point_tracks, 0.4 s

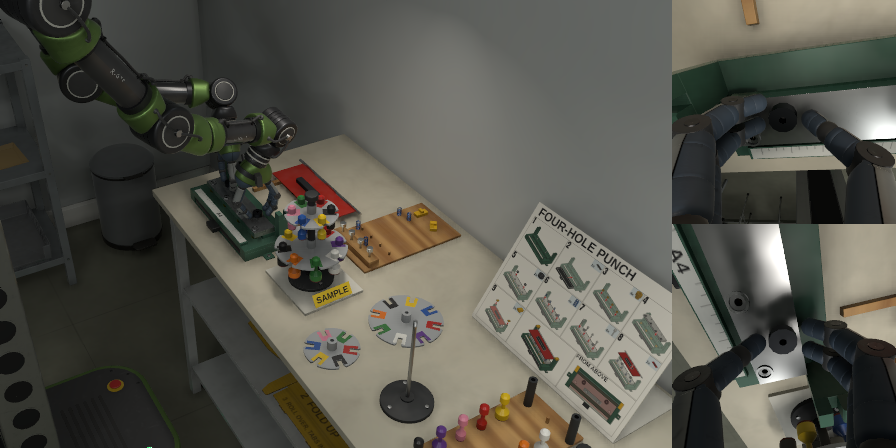R -196 -33 2025, 4 79 61, 91 -28 31, 32, tips 0 -25 145, 12 24 147, -12 24 146. L -280 -113 2134, -5 77 64, 33 62 -72, 32, tips 0 25 145, 12 -24 146, -12 -24 147. Base. Camera 2038, 2 -81 -58
0: (252.0, 170.3, 1.951)
1: (247.1, 212.9, 2.017)
2: (266.5, 207.1, 2.033)
3: (0.000, -0.025, 0.145)
4: (0.012, 0.024, 0.147)
5: (-0.012, 0.024, 0.146)
10: (227.4, 142.4, 2.057)
11: (231.3, 185.8, 2.115)
12: (226.8, 174.5, 2.152)
13: (0.000, 0.025, 0.145)
14: (0.012, -0.024, 0.146)
15: (-0.012, -0.024, 0.147)
base: (0.000, 0.000, 0.000)

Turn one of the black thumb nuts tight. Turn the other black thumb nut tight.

0: (254.5, 171.0, 1.948)
1: (254.7, 216.4, 2.004)
2: (258.8, 203.7, 2.044)
4: (0.012, 0.023, 0.146)
5: (-0.012, 0.023, 0.146)
10: (229.3, 141.2, 2.061)
11: (238.3, 182.1, 2.130)
12: (219.6, 178.3, 2.136)
